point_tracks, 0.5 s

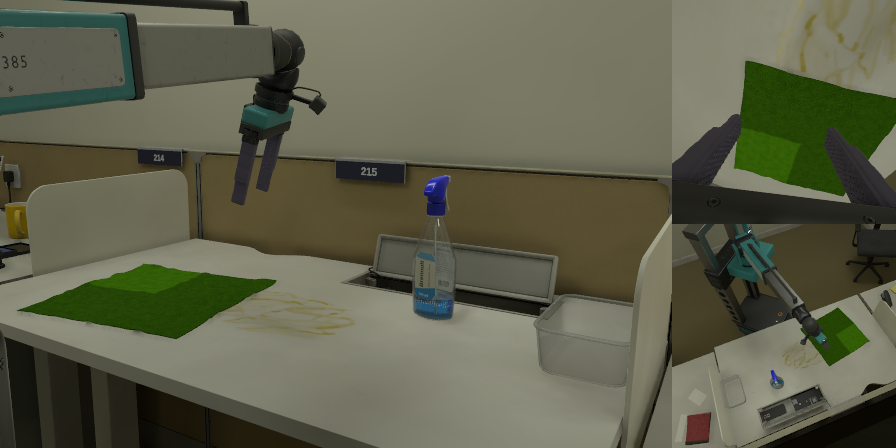R -161 -64 1202, -26 90 36, -30 28 -91, 97. Camera 372, 0 -98 -18
0: (264.2, 129.7, 1.158)
1: (263.1, 182.7, 1.255)
2: (236.8, 196.9, 1.148)

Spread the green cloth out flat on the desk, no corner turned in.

0: (264.7, 79.6, 1.087)
1: (263.7, 142.5, 1.188)
2: (225.1, 147.7, 1.056)
